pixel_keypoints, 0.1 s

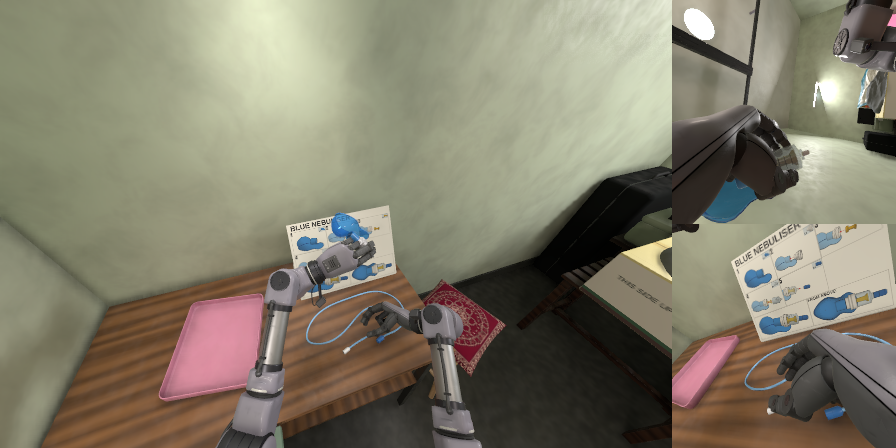R 99 317 690, -80 59 11, -21 -44 87, 30, tips 15 25 125, 22 69 125, 5 70 126, -11 40 66, -27 38 59. L 81 73 635, 65 -34 68, -60 32 73, 28, tips 16 -27 123, 23 -70 125, 5 -69 124, -12 -43 56, -28 -40 51. Base. Head 6 40. Camera 793, 0 -77 -64

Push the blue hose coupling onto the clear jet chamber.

R563615496540659531533642513t500500500i500500500m500500500r500499499l500500500 L500567500524539492532535509t506460481i498522493m500518492r500500500l500500500 B500500500 E499500
